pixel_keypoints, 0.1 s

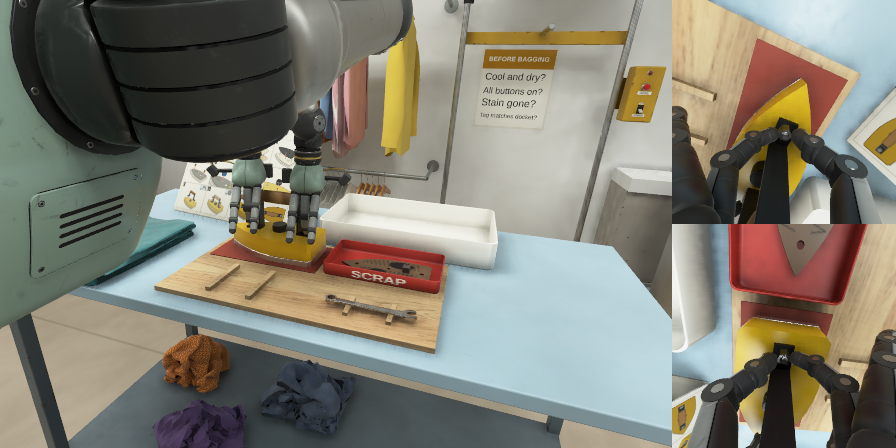R -65 4 904, -2 94 34, -10 34 -93, 13, tips 0 -16 145, 23 96 135, 0 14 147, -23 94 136. L -201 -16 947, -1 94 35, 1 -35 94, 13, tips 0 17 145, 23 -98 133, 0 -14 147, -23 -98 133. Base. Camera 417, 3 -94 -35

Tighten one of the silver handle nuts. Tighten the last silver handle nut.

R471425500470499494471503507t500501500i500506494m500499500r500508493 L413416501416487495416491508t500499499i500495496m500502499r500495496 B500500500
